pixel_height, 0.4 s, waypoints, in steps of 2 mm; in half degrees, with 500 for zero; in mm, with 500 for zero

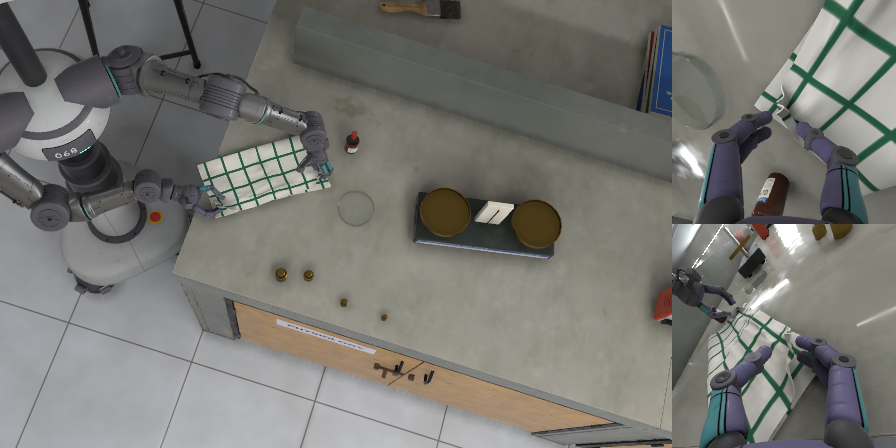R -129 1743 593, 93 34 -10, -28 54 -80, 20, tips 0 -16 96, 8 15 97, -8 15 97. L 113 1739 683, 18 96 -20, -71 27 65, 19, tips 0 16 96, 8 -15 97, -8 -15 97. Camera 2622, 8 95 30, 100 -9 0

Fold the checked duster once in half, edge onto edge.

R206205446499498500501t500499499i500501500m500501500 L326177440500500500501t500501500i500500500m500500500
